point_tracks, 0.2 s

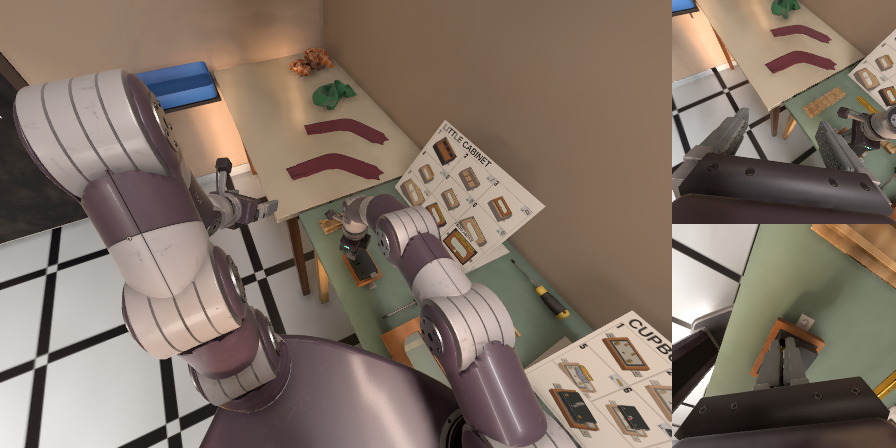R 53 93 934, 0 59 81, 46 -72 53, 8. L -201 -57 723, 17 -20 96, 96 25 -12, 94. Base. Camera 861, 0 -59 -81
0: (353.6, 230.9, 0.837)
1: (349.7, 255.9, 0.927)
2: (353.5, 249.2, 0.941)
10: (227.6, 207.3, 0.608)
11: (274.9, 205.5, 0.717)
12: (231.7, 194.2, 0.730)
base: (0.000, 0.000, 0.000)

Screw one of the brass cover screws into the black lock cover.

0: (353.3, 230.7, 0.838)
1: (346.4, 256.0, 0.927)
2: (356.9, 249.0, 0.942)
10: (227.6, 207.4, 0.608)
11: (274.9, 205.6, 0.717)
12: (231.8, 194.3, 0.730)
